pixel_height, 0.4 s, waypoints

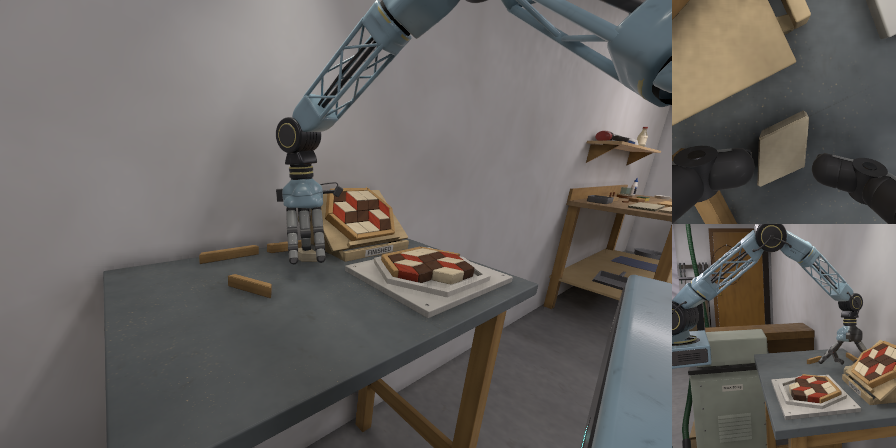R -62 255 769, 10 99 2, 12 1 -99, 40, tips 0 -33 158, 30 122 159, 0 30 161, -30 125 157. Base. Camera 295, 2 24 97, 100 -7 0

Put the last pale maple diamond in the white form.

R305250024500500500500t500500500i500503497m500500500r500499501 B500500500
